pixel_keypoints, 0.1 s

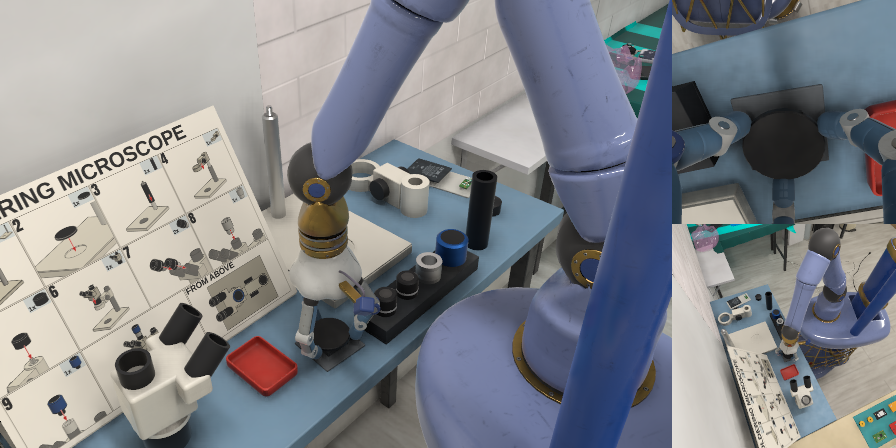R -10 147 906, 3 81 58, -100 5 -1, 55, tips 0 -35 146, 30 18 146, -31 18 146. Base. Camera 678, -2 -81 -59

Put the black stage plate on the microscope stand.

R487524498513627498469630498t500508498i490494497m509495497
